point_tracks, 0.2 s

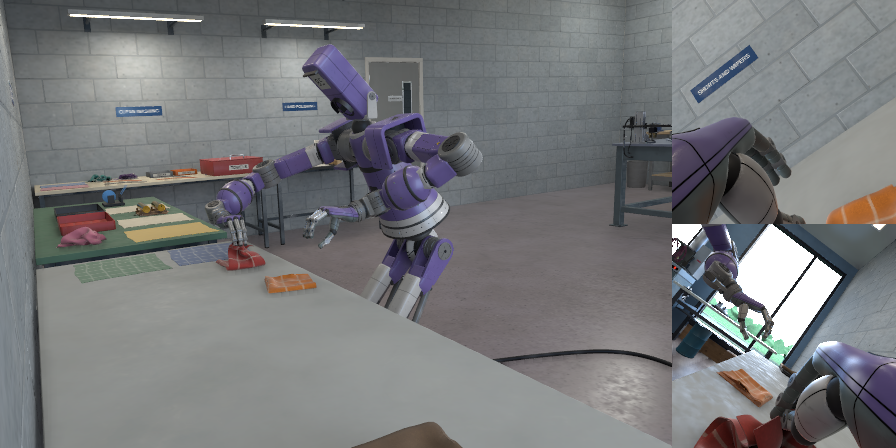R -309 64 1819, 36 84 -41, 36 -53 -77, 0, tips 10 50 120, 21 50 124, 3 57 126, -12 48 122. L -61 42 1575, -53 83 -16, 70 54 47, 41, tips 15 -19 125, 21 -75 126, 4 -75 125, -13 -75 122. Base. Camera 1257, -5 -98 -18
0: (231.5, 212.3, 1.868)
1: (241.2, 243.8, 1.827)
2: (242.6, 240.8, 1.812)
3: (0.010, 0.050, 0.120)
4: (0.021, 0.050, 0.124)
5: (0.003, 0.057, 0.126)
6: (-0.012, 0.048, 0.122)
10: (335.8, 203.2, 1.595)
11: (321.2, 243.2, 1.590)
12: (306.0, 232.1, 1.561)
13: (0.015, -0.019, 0.125)
14: (0.021, -0.075, 0.126)
15: (0.004, -0.075, 0.125)
16: (-0.013, -0.075, 0.122)
base: (0.000, 0.000, 0.000)

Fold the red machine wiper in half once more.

0: (229.1, 215.8, 1.891)
1: (239.4, 245.7, 1.843)
2: (240.6, 242.3, 1.828)
3: (0.019, 0.071, 0.108)
4: (0.019, 0.034, 0.116)
5: (0.004, 0.044, 0.120)
10: (335.8, 203.2, 1.595)
11: (321.3, 243.3, 1.590)
12: (306.0, 232.1, 1.561)
15: (0.004, -0.074, 0.125)
16: (-0.013, -0.074, 0.122)
